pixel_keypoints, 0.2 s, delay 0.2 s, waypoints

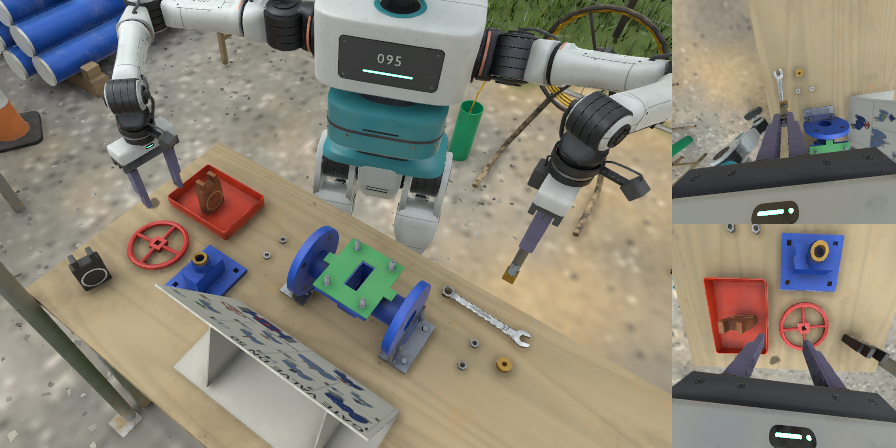R -391 -73 1095, -2 62 78, -67 57 -47, 72. L 334 28 836, -3 62 78, -58 63 -52, 11. Base. Camera 962, 3 -63 -78

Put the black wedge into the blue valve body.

R288410476323454477286486477 L719450500690527503694516496 B500500500
